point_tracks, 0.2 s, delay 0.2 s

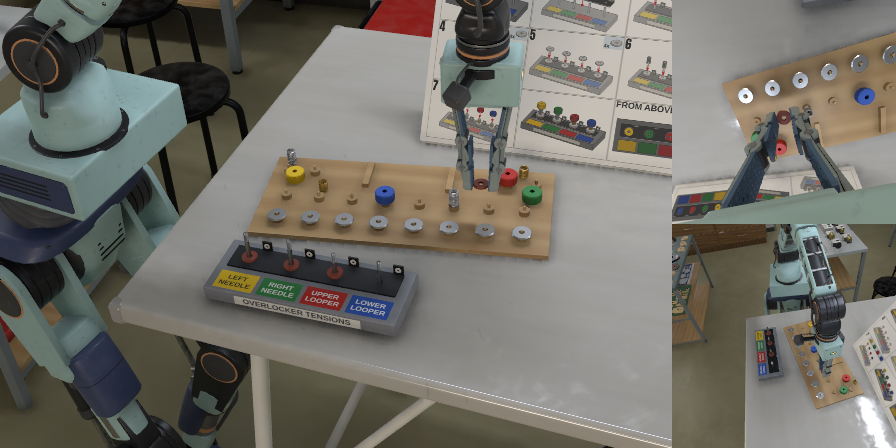R 191 -67 1302, 8 77 63, -97 -8 22, 20. Base. Camera 870, -8 -77 -63
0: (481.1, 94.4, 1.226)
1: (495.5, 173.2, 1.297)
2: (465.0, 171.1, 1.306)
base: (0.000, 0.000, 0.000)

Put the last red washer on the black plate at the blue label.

0: (433.1, 115.2, 1.170)
1: (448.0, 196.7, 1.242)
2: (421.3, 193.6, 1.251)
